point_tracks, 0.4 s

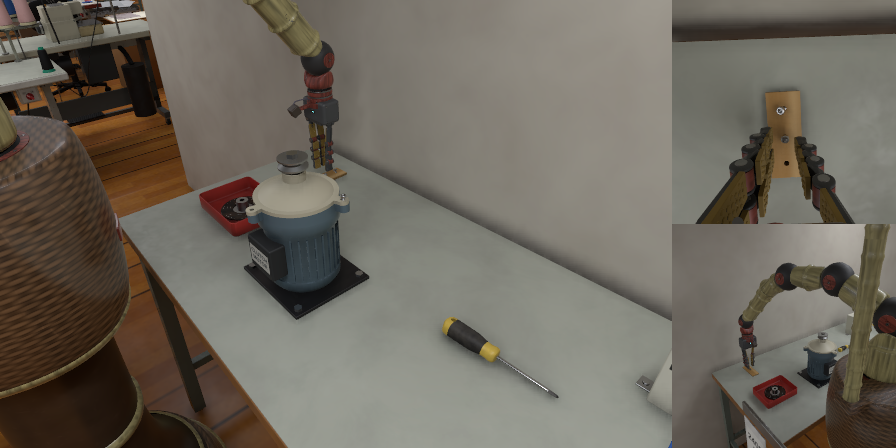R -32 -171 1294, 5 83 55, 62 41 -67, 24. Base. Camera 623, -5 -83 -55
0: (320.7, 119.0, 1.228)
1: (318.7, 158.1, 1.308)
2: (328.4, 163.2, 1.279)
base: (0.000, 0.000, 0.000)

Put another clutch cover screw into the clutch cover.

0: (321.2, 119.9, 1.228)
1: (319.1, 159.0, 1.308)
2: (328.8, 164.1, 1.279)
